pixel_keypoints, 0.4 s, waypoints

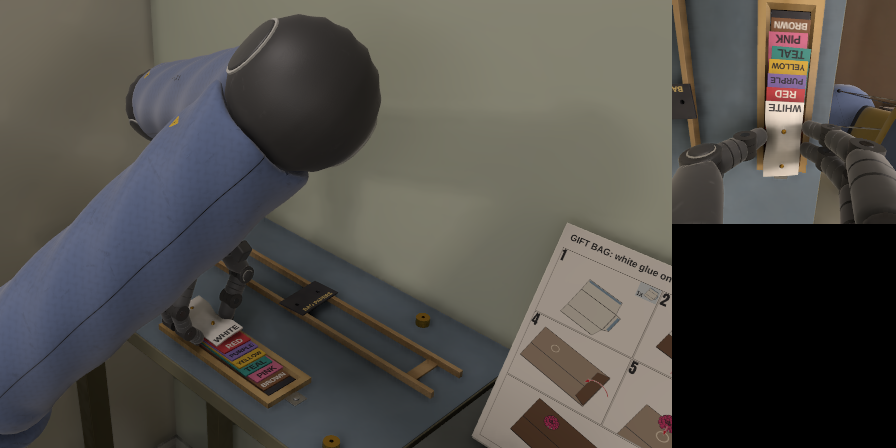R -184 134 1264, -3 87 49, -70 33 -63, 44, tips 0 -34 177, 15 33 178, -15 32 178. Base. Camera 775, 4 -87 -48

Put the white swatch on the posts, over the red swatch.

R368533501387628500355652502t500501500i500500500m500499500 B500500500
